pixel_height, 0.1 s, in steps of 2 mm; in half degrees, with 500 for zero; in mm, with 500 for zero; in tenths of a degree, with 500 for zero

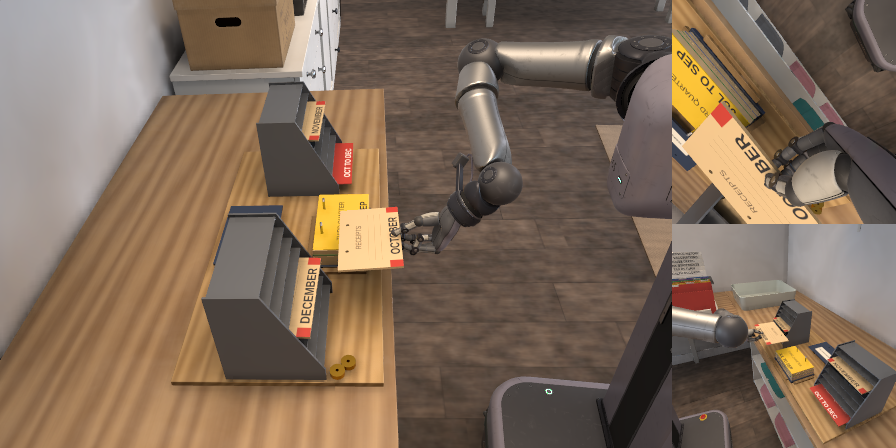R 72 659 759, -99 12 4, 12 99 -1, 0, tips 12 33 104, 19 45 104, 3 44 104, -8 36 47. Base. Camera 1561, -4 64 77, 100 6 0

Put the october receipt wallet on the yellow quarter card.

R400221437500500501501t503520491i499492497m501492496r500500500
